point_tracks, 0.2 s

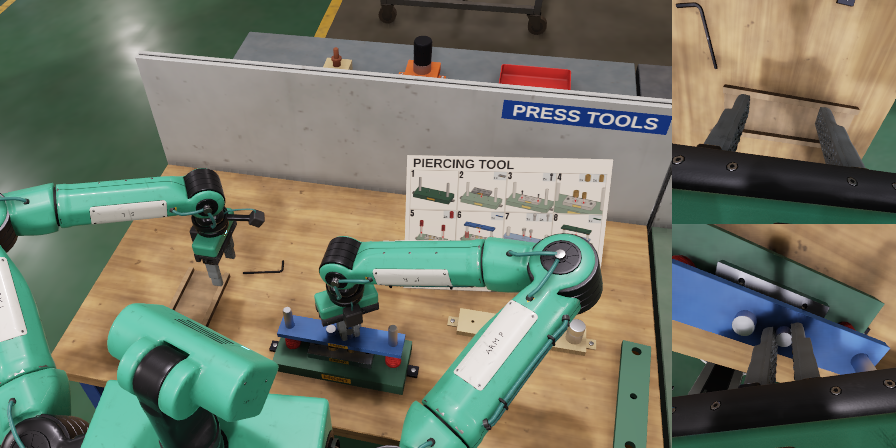R 26 210 1353, 7 69 72, 95 -28 17, 15. L -231 88 1418, 6 69 72, -24 71 -66, 64. Base. Camera 1231, -6 -69 -72
0: (345.0, 292.8, 1.266)
1: (340.1, 333.1, 1.350)
2: (356.8, 327.8, 1.356)
10: (211.6, 225.3, 1.332)
11: (215.4, 281.3, 1.390)
12: (229.5, 250.6, 1.446)
base: (0.000, 0.000, 0.000)

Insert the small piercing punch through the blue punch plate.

0: (344.9, 292.6, 1.266)
1: (336.4, 334.1, 1.349)
2: (360.3, 326.5, 1.357)
10: (211.6, 225.3, 1.331)
11: (215.3, 281.4, 1.390)
12: (229.4, 250.6, 1.446)
